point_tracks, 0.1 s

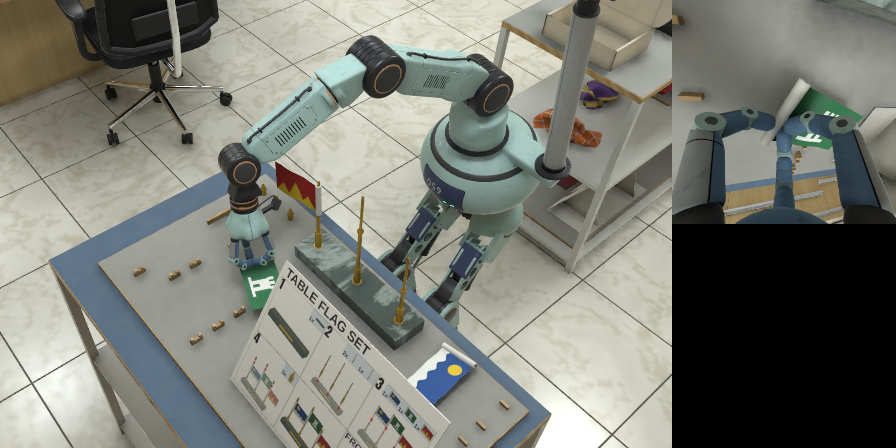R -187 90 1602, 4 84 54, 33 50 -80, 7, tips 0 -19 133, 7 4 133, -6 4 133. Base. Camera 2137, 2 -68 -73
0: (245.4, 218.1, 1.536)
1: (249.8, 260.0, 1.613)
2: (252.7, 266.8, 1.591)
3: (0.000, -0.019, 0.133)
4: (0.007, 0.004, 0.133)
5: (-0.006, 0.004, 0.133)
base: (0.000, 0.000, 0.000)

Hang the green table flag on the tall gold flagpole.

0: (252.4, 210.6, 1.499)
1: (251.0, 258.2, 1.561)
2: (250.8, 262.8, 1.543)
3: (0.000, -0.011, 0.129)
4: (-0.002, -0.002, 0.125)
5: (0.003, -0.002, 0.125)
